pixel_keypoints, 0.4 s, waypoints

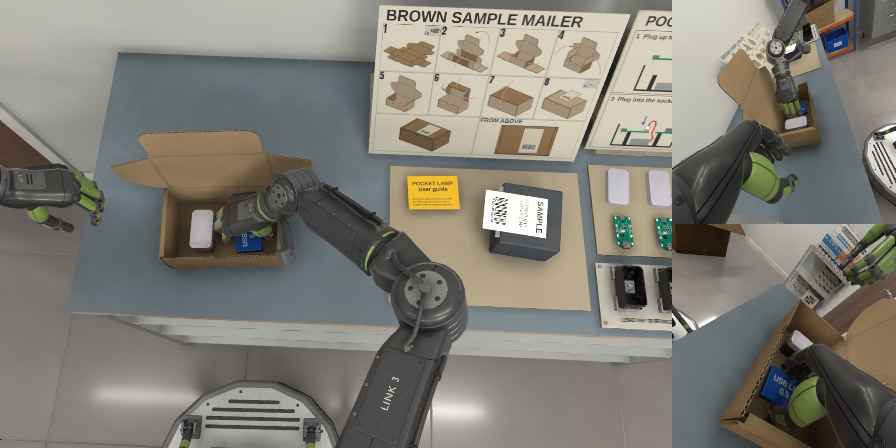R -166 24 1038, 1 30 95, -100 3 0, 52, tips 15 19 124, 21 91 128, 4 82 126, -12 84 122, -27 84 111. L -423 -4 890, 7 45 89, -93 36 -11, 28, tips 15 -25 124, 21 -68 125, 4 -68 125, -12 -69 122, -27 -71 109. Base. Camera 1014, 0 -31 -95

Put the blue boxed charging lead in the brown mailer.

R397472442426503448391505448t500500500i500495499m500500500r500500500l500495500 L205439500229504500260486501t500500500i500500500m500500500r500501500l500500500 B500500500
